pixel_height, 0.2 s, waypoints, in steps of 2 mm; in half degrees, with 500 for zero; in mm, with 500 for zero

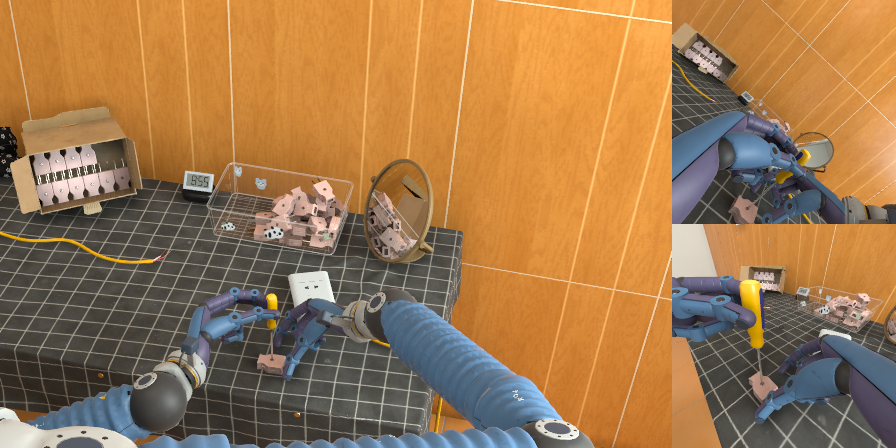R -45 1309 1238, -62 77 -17, -26 1 96, 37, tips 15 4 144, 15 78 142, 6 35 80, -9 31 70. L -74 1194 1227, 91 1 42, 42 3 -91, 13, tips 17 -27 145, 24 -55 142, 7 -54 142, -9 -29 61. Camera 1936, 2 64 77, 100 -3 0

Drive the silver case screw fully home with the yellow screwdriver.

R284355314500500500499t500500500i500500500m500500501r500500500 L264310370500514500487t501470497i497515494m498514493r500500500
